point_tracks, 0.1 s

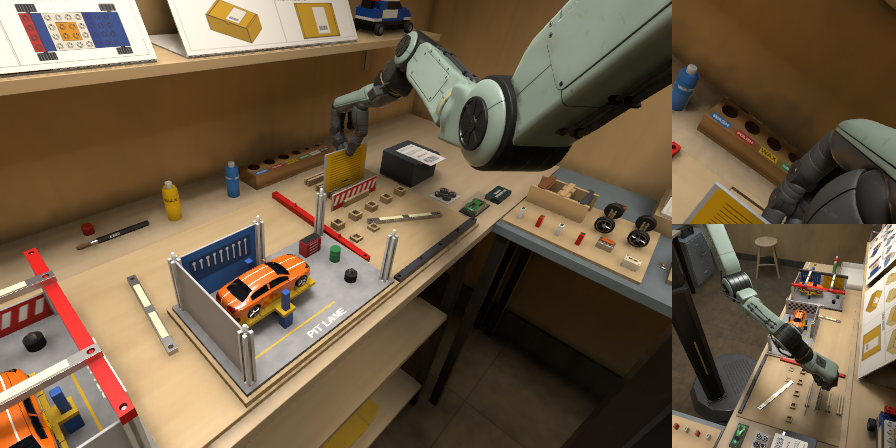R 25 -179 880, -11 79 60, -71 -49 51, 0, tips 20 45 148, 31 64 149, 9 63 150, -14 50 71. Base. Camera 1292, 8 -82 -57
0: (352.8, 95.5, 0.808)
1: (348.6, 148.3, 0.875)
2: (342.4, 145.0, 0.885)
3: (0.020, 0.045, 0.148)
4: (0.031, 0.064, 0.149)
5: (0.009, 0.063, 0.150)
6: (-0.014, 0.050, 0.071)
base: (0.000, 0.000, 0.000)

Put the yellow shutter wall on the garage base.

0: (351.9, 87.0, 0.786)
1: (347.6, 141.8, 0.853)
2: (341.2, 138.6, 0.863)
3: (0.020, 0.054, 0.146)
4: (0.030, 0.060, 0.148)
5: (0.007, 0.059, 0.148)
6: (-0.014, 0.050, 0.069)
